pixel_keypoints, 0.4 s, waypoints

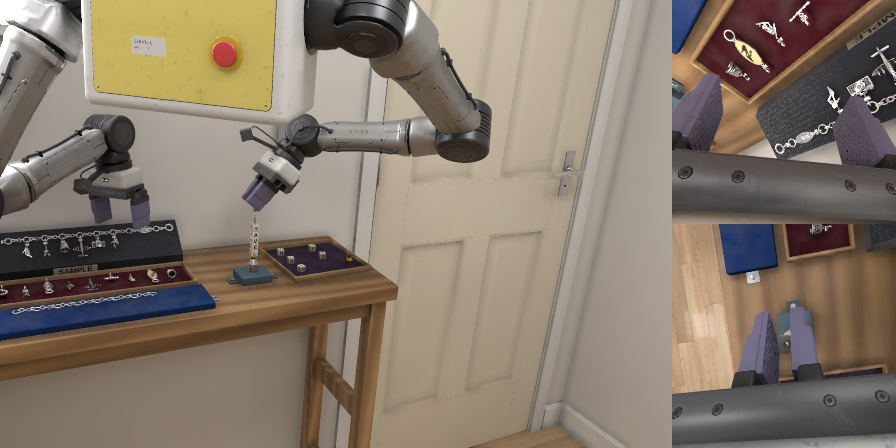R -170 -49 1324, -62 78 -7, -48 -31 82, 14. L -432 -12 1292, 4 95 32, -89 -12 45, 94. Base. Camera 567, 8 -94 -32

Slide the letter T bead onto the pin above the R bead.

R454401502419471504414465500 L278403500 B500500500
